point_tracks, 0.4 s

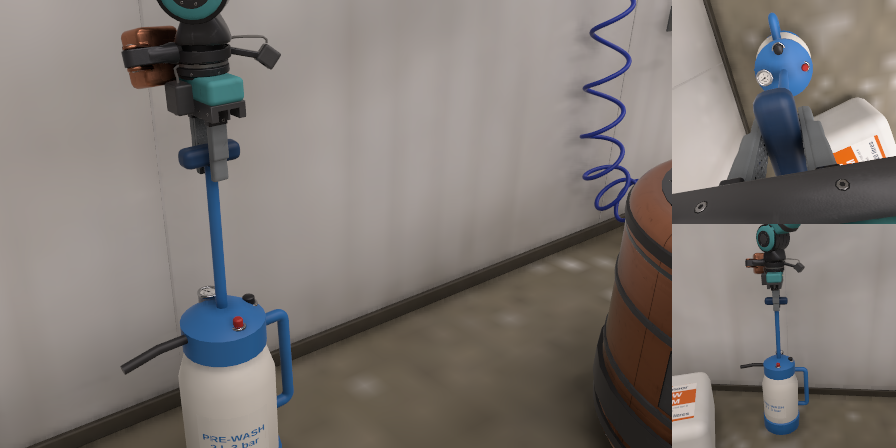R -158 -72 870, 1 91 42, 62 32 -71, 28. Camera 811, 0 -91 -42
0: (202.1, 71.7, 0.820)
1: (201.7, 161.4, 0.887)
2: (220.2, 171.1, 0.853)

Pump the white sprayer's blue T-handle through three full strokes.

0: (204.3, 87.7, 0.829)
1: (208.0, 178.2, 0.886)
2: (215.7, 182.5, 0.871)
